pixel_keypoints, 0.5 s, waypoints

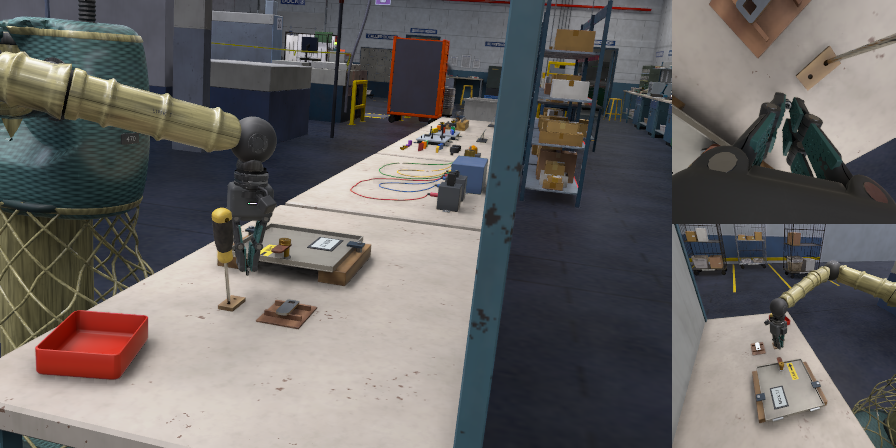R -172 68 1313, -8 97 24, -96 -1 -28, 9. Camera 466, 7 -97 -24

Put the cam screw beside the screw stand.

R403484474405576473394576475
